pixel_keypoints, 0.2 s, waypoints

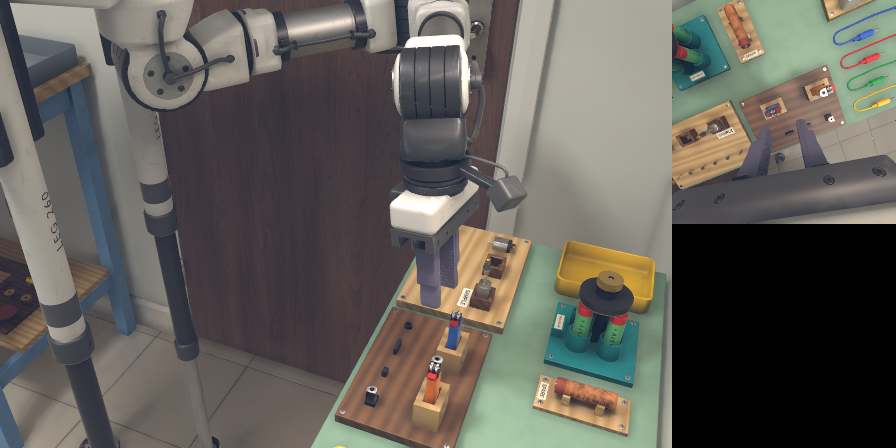R 111 66 745, 10 88 46, -54 44 -72, 32. Camera 606, 0 -82 -57

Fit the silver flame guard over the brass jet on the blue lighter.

R584436510604579495576609499
